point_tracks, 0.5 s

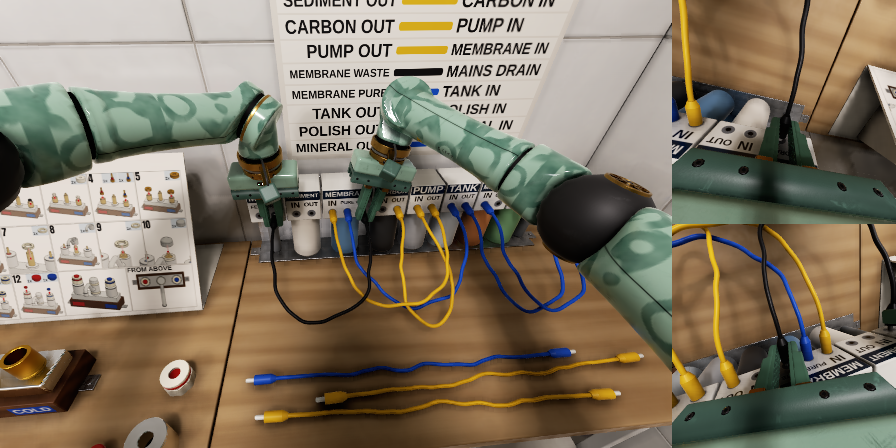R 59 -20 579, -25 79 55, -96 -14 -23, 13. L -122 -10 562, -1 69 73, -100 5 -7, 13. Base. Head -5 39. Camera 492, 0 -78 -63
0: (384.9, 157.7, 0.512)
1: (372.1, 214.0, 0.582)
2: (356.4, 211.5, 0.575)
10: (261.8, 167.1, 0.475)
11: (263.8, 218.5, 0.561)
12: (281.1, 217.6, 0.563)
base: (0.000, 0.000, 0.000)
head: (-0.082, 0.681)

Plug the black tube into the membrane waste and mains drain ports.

0: (383.5, 154.4, 0.521)
1: (367.9, 209.2, 0.592)
2: (358.5, 207.7, 0.587)
10: (262.5, 164.3, 0.485)
11: (267.8, 214.3, 0.573)
12: (278.2, 213.7, 0.574)
head: (-0.084, 0.684)
